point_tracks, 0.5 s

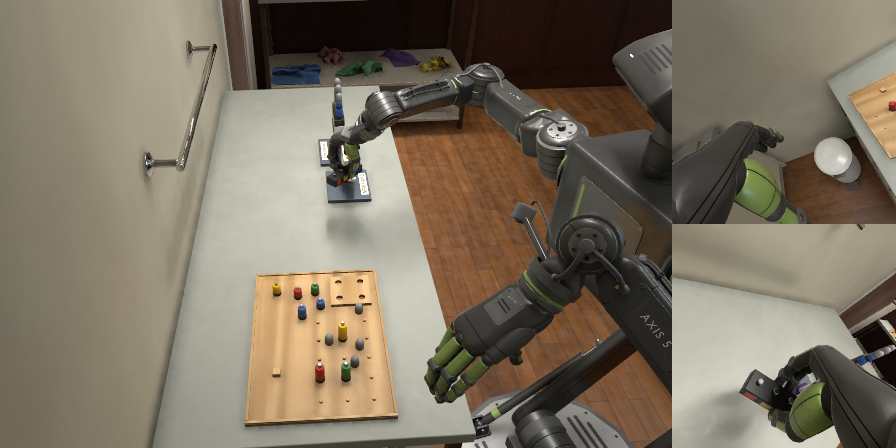R 21 -133 1460, 1 79 61, -71 -42 56, 24, tips 15 26 124, 24 64 125, 6 64 125, -10 43 56, -22 42 51. L 179 185 761, 1 79 61, 96 -18 21, 96, tips 15 12 123, 21 -106 124, 4 -106 125, -13 -107 122, -28 -104 102. Base. Camera 949, -1 -79 -61
0: (343.5, 125.9, 1.387)
1: (350.0, 172.6, 1.448)
2: (337.2, 166.0, 1.472)
3: (0.015, 0.026, 0.124)
4: (0.024, 0.064, 0.125)
5: (0.006, 0.064, 0.125)
6: (-0.010, 0.043, 0.056)
7: (-0.022, 0.042, 0.051)
10: (487.5, 300.4, 0.688)
11: (514.5, 356.6, 0.774)
12: (432.4, 377.5, 0.749)
13: (0.015, 0.012, 0.123)
14: (0.021, -0.106, 0.124)
15: (0.004, -0.106, 0.125)
16: (-0.013, -0.107, 0.122)
17: (-0.028, -0.104, 0.102)
base: (0.000, 0.000, 0.000)

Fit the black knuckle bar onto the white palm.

0: (344.6, 98.6, 1.420)
1: (350.1, 143.2, 1.489)
2: (339.5, 141.1, 1.499)
3: (0.018, 0.058, 0.111)
4: (0.022, 0.047, 0.119)
5: (0.005, 0.049, 0.117)
7: (-0.021, 0.041, 0.051)
10: (487.9, 300.1, 0.688)
11: (514.8, 356.4, 0.774)
12: (432.7, 377.2, 0.749)
